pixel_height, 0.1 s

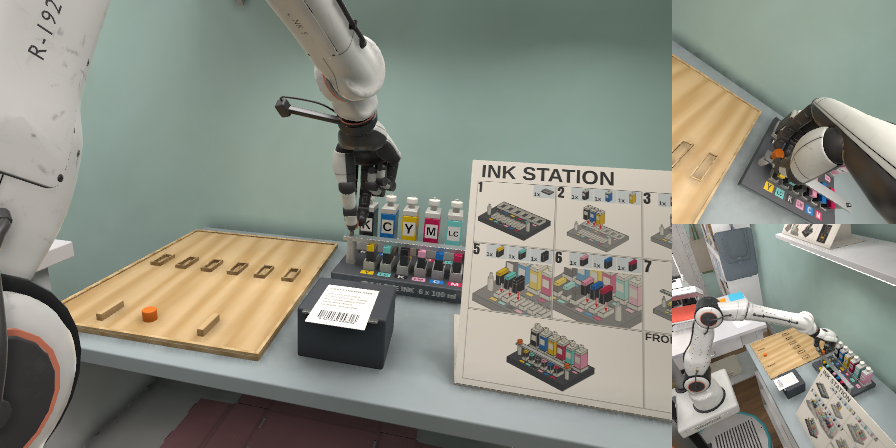R 40 222 812, 1 100 0, 28 0 96, 11, tips 21 47 177, 34 81 178, 9 78 178, -14 60 80, -31 60 72. Base. Camera 347, 1 28 96, 100 -2 0

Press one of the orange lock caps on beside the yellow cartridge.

R353215125501500502489t502511497i499493497m500497498r500500500l501499500 B500500500
